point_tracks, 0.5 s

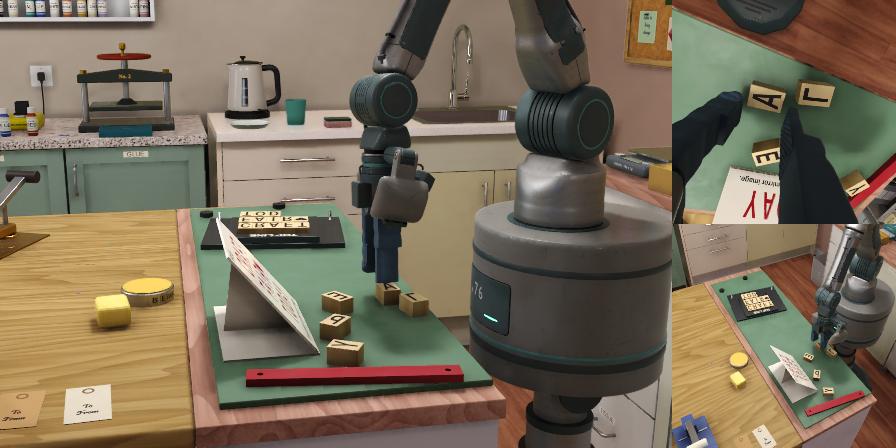R 72 72 1230, 2 99 14, 27 13 -95, 44. Base. Camera 429, 0 -97 -24
0: (383.4, 190.0, 1.213)
1: (377.6, 268.5, 1.261)
2: (392.1, 276.9, 1.199)
base: (0.000, 0.000, 0.000)

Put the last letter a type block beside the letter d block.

0: (382.7, 190.7, 1.214)
1: (376.9, 269.1, 1.262)
2: (391.3, 277.5, 1.201)
